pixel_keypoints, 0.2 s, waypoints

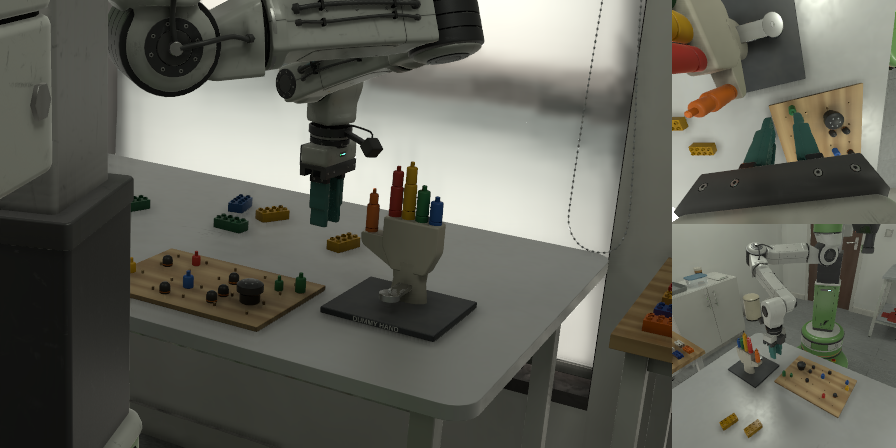R -18 -13 1761, -6 96 29, -51 21 -83, 27. Base. Camera 651, 6 -95 -29

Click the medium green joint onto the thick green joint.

R480419508483520508469530508 B500500500
